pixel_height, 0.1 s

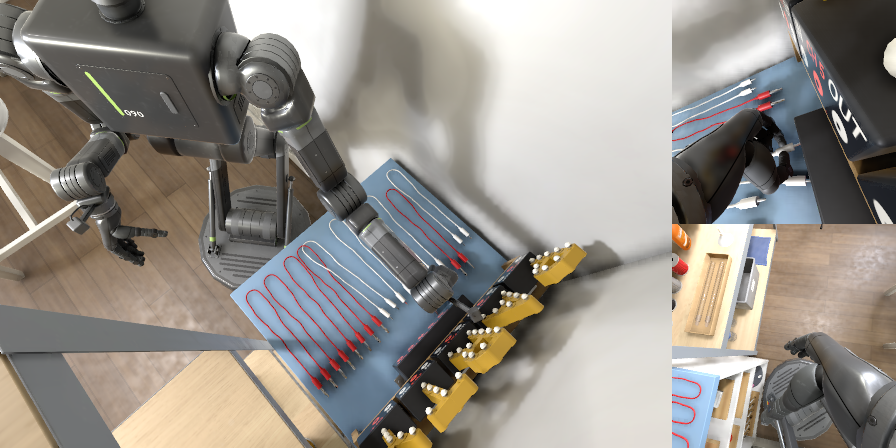R -443 819 239, 69 72 -12, -68 58 -45, 96, tips 15 -12 123, 21 106 124, 4 106 125, -13 107 122, -28 104 102. L 321 936 145, 8 97 -24, -59 -15 -80, 0, tips 16 -35 106, 19 -55 108, 6 -45 63, -10 -43 56, -22 -42 51. Base. Camera 940, 3 94 35, 100 -3 0

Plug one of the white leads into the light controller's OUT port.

R150247122t500500500i500500500m500500500r500500500l500500500 L440293009502503497499t501494497i501506496m500500501r500500500l501500500 B500500500
